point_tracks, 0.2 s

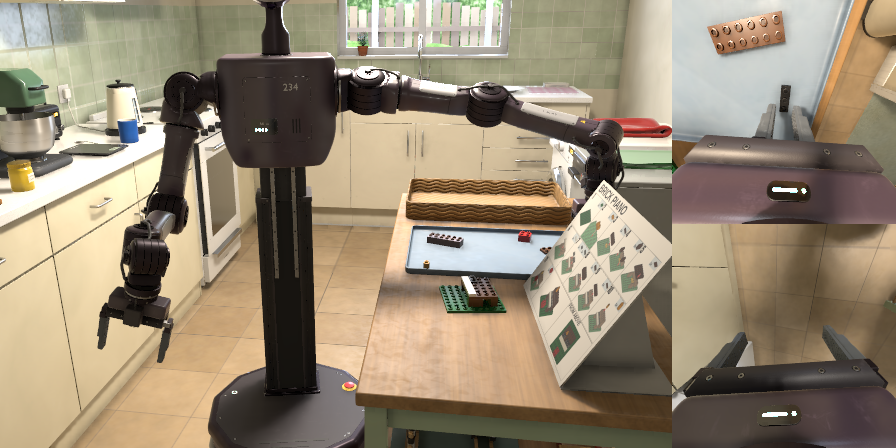R -414 253 1249, -25 92 31, 97 24 7, 110. L 645 58 1550, 2 95 33, 100 2 -10, 23. Base. Camera 623, -2 -95 -33
0: (139.9, 295.7, 1.212)
1: (99.0, 340.5, 1.245)
2: (162.6, 355.1, 1.254)
10: (597.6, 200.4, 1.511)
11: (600.7, 246.3, 1.548)
12: (582.8, 245.9, 1.552)
base: (0.000, 0.000, 0.000)

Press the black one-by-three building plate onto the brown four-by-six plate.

0: (139.9, 295.6, 1.212)
1: (99.0, 340.4, 1.245)
2: (162.6, 355.0, 1.254)
10: (597.5, 200.5, 1.511)
11: (600.6, 246.4, 1.548)
12: (582.7, 246.0, 1.552)
